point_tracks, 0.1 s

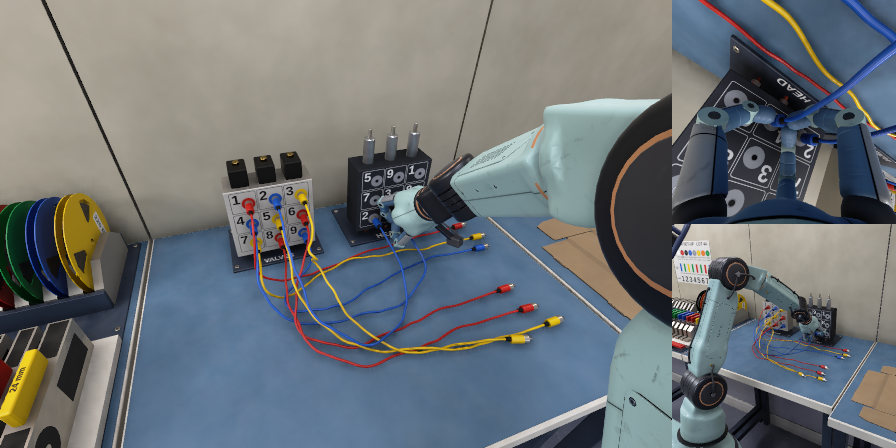R 126 -7 713, -22 18 96, -91 31 -27, 11, tips 0 -19 136, 10 6 130, -4 8 131. Base. Head -18 38. Camera 488, 0 -79 -62
0: (419.6, 207.4, 0.598)
1: (399.7, 217.5, 0.717)
2: (387.3, 222.0, 0.709)
3: (0.000, -0.019, 0.136)
4: (0.010, 0.006, 0.130)
5: (-0.004, 0.008, 0.131)
base: (0.000, 0.000, 0.000)
head: (-0.314, 0.664)

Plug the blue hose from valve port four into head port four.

0: (418.7, 207.2, 0.598)
1: (402.1, 216.1, 0.719)
2: (382.9, 223.0, 0.706)
3: (0.000, -0.025, 0.133)
4: (0.020, 0.012, 0.131)
5: (-0.016, 0.012, 0.131)
